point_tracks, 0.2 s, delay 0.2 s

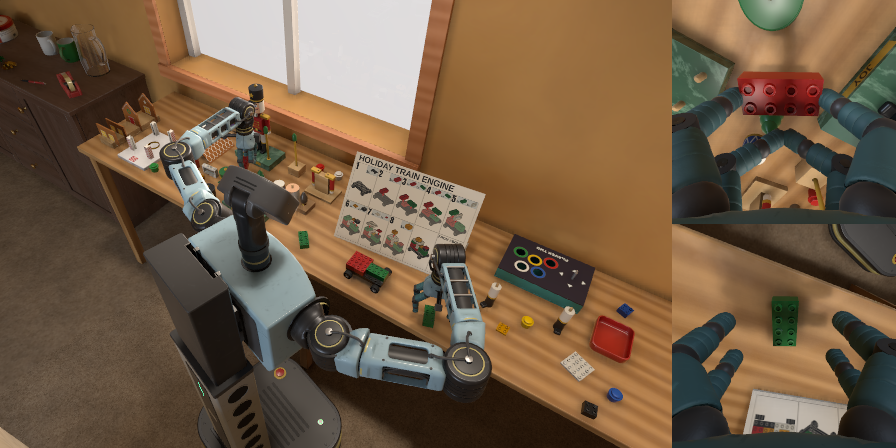R 274 233 1279, -2 69 72, -97 -18 14, 78, tips 18 -47 131, 19 47 131, -19 47 131, -19 -47 131. L -323 -234 1685, -3 68 73, 4 -73 68, 56, tips 19 33 130, 19 -39 131, -19 -5 124, -19 5 124. Base. Camera 1163, 3 -69 -73
0: (440.3, 280.3, 1.192)
1: (449.8, 309.3, 1.272)
2: (414.9, 302.3, 1.286)
3: (0.018, -0.047, 0.131)
4: (0.019, 0.047, 0.131)
5: (-0.019, 0.047, 0.131)
6: (-0.019, -0.047, 0.131)
10: (244.3, 133.3, 1.598)
11: (249.9, 153.7, 1.711)
12: (246.3, 166.6, 1.659)
13: (0.019, 0.033, 0.130)
14: (0.019, -0.039, 0.131)
15: (-0.019, -0.005, 0.124)
16: (-0.019, 0.005, 0.124)
base: (0.000, 0.000, 0.000)

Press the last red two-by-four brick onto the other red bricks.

0: (440.3, 280.4, 1.192)
1: (449.8, 309.3, 1.273)
2: (415.0, 302.3, 1.286)
3: (0.018, -0.047, 0.132)
6: (-0.019, -0.046, 0.131)
10: (264.0, 139.1, 1.508)
11: (269.1, 161.6, 1.616)
12: (264.4, 172.6, 1.574)
13: (0.019, -0.004, 0.115)
14: (0.019, 0.017, 0.105)
15: (-0.019, 0.016, 0.110)
16: (-0.019, -0.016, 0.110)
